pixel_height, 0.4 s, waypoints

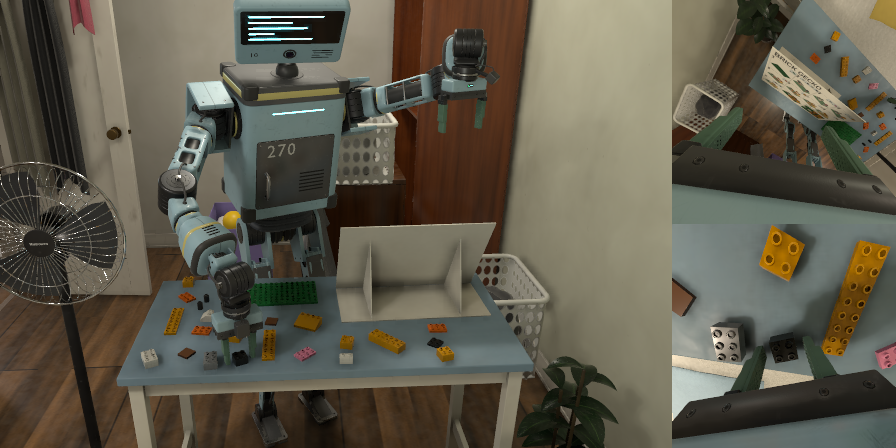R -234 809 1143, -1 100 1, 89 0 46, 52. L 329 316 1466, 0 100 0, -89 0 -46, 110. Base. Camera 828, 0 38 93, 100 0 0

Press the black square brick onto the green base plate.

R239355018500500500460 L460125512 B500500500
